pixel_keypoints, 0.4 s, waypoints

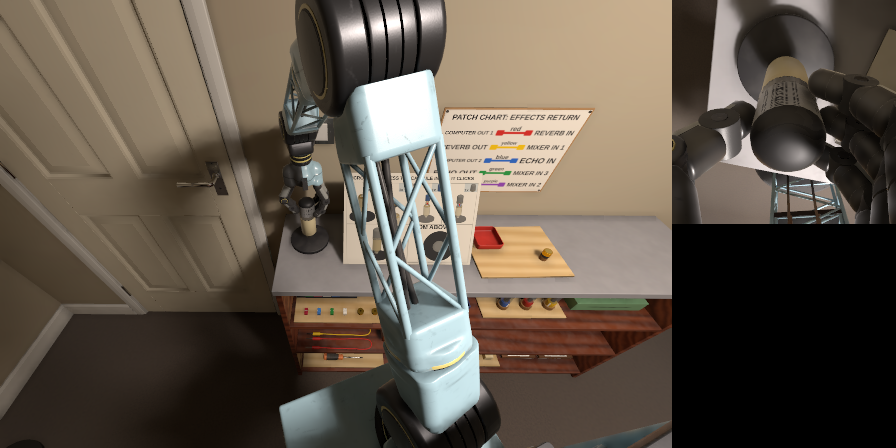R -96 -54 919, 0 69 72, 98 -14 14, 45, tips 0 -33 175, 30 26 177, 0 36 179, -30 27 177. Camera 1623, 0 -70 -72

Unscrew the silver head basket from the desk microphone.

R467429498465480488474467509t500508498i500499500m500491499r500500500
